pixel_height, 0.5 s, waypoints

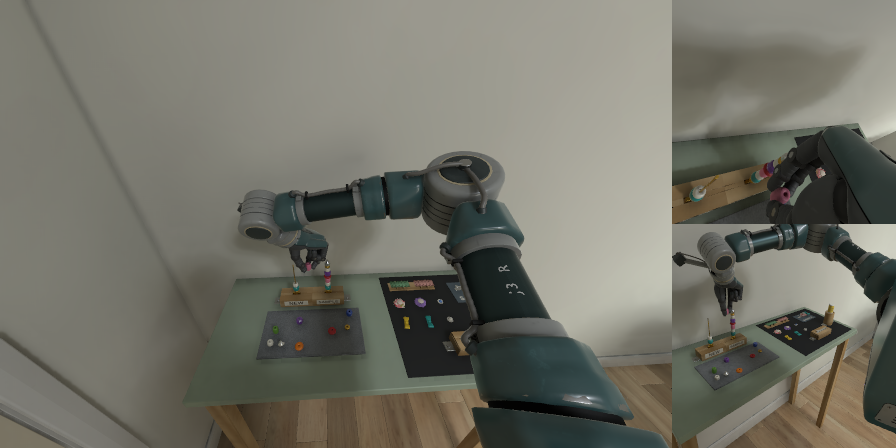R -73 393 433, 0 100 -1, 67 0 74, 7, tips 15 35 124, 24 55 126, 6 58 125, -10 42 57, -22 41 52. Base. Camera 572, 0 53 85, 100 0 0

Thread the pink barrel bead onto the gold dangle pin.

R292258172500500500493t500506498i499496499m500497499r500500500l501499501 B500500500
